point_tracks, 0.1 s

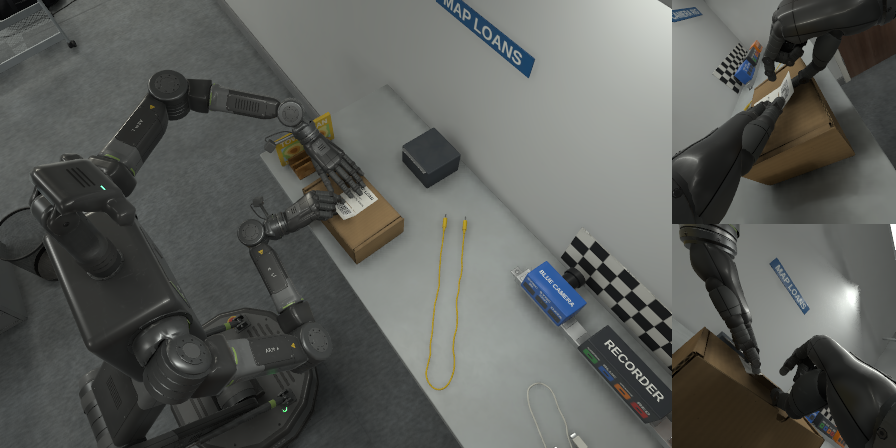R 3 -44 1265, 87 5 48, 39 -67 -63, 11, tips 16 29 123, 15 67 126, 6 43 72, -10 40 64, -21 39 58. L -11 -117 1371, 23 56 79, -67 -50 55, 30, tips 56 -104 74, 27 -143 98, 5 -155 101, -18 -144 98, -39 -121 88. Base. Camera 1185, -10 -48 -87
0: (293.2, 202.5, 1.207)
1: (333.8, 210.1, 1.275)
2: (338.5, 201.8, 1.255)
3: (0.016, 0.029, 0.123)
4: (0.015, 0.067, 0.126)
5: (0.006, 0.043, 0.072)
6: (-0.010, 0.040, 0.064)
7: (-0.021, 0.039, 0.058)
10: (319.7, 151.4, 1.275)
11: (325.0, 176.7, 1.384)
12: (336.9, 184.8, 1.357)
13: (0.056, -0.104, 0.074)
14: (0.027, -0.143, 0.098)
15: (0.005, -0.155, 0.101)
16: (-0.018, -0.144, 0.098)
17: (-0.039, -0.121, 0.088)
base: (0.000, 0.000, 0.000)

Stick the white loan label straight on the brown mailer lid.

0: (293.5, 201.7, 1.206)
1: (332.9, 211.6, 1.279)
2: (340.0, 199.1, 1.250)
3: (0.014, 0.015, 0.124)
4: (0.015, 0.070, 0.125)
5: (0.006, 0.043, 0.073)
6: (-0.010, 0.040, 0.065)
7: (-0.021, 0.039, 0.060)
10: (321.0, 154.1, 1.283)
11: (325.8, 179.4, 1.390)
12: (334.3, 185.5, 1.372)
14: (0.028, -0.140, 0.100)
15: (0.001, -0.141, 0.115)
16: (-0.016, -0.140, 0.103)
17: (-0.040, -0.124, 0.084)
